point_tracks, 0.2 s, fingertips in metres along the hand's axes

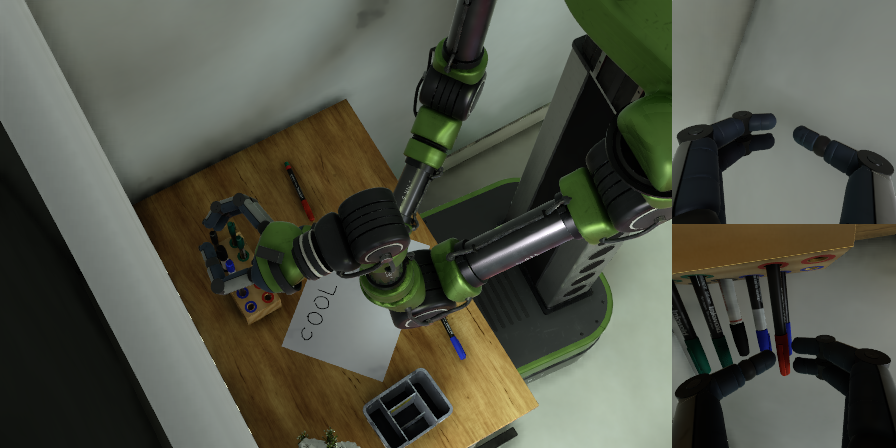R -152 89 1933, -91 40 -11, 41 85 -34, 15, tips 0 -17 129, 12 16 131, -12 16 131. L -171 13 1339, -88 -25 40, -29 96 -4, 17, tips 0 18 130, 12 -16 131, -12 -16 131. Base. Camera 1962, -1 -36 -93
0: (312.5, 245.1, 1.946)
1: (250.8, 262.4, 1.939)
2: (258.0, 278.6, 1.927)
3 thumb: (0.000, -0.017, 0.129)
4 index: (0.012, 0.016, 0.131)
5 middle: (-0.012, 0.016, 0.131)
10: (283.1, 257.7, 1.292)
11: (199.7, 246.4, 1.339)
12: (208.1, 219.7, 1.340)
13 thumb: (0.000, 0.018, 0.130)
14 index: (0.012, -0.016, 0.131)
15 middle: (-0.012, -0.016, 0.131)
base: (0.000, 0.000, 0.000)

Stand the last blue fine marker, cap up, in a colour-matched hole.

0: (316.9, 242.4, 1.943)
1: (255.0, 259.6, 1.937)
2: (262.3, 276.0, 1.925)
10: (283.0, 257.6, 1.292)
11: (199.6, 246.5, 1.339)
12: (208.0, 219.6, 1.340)
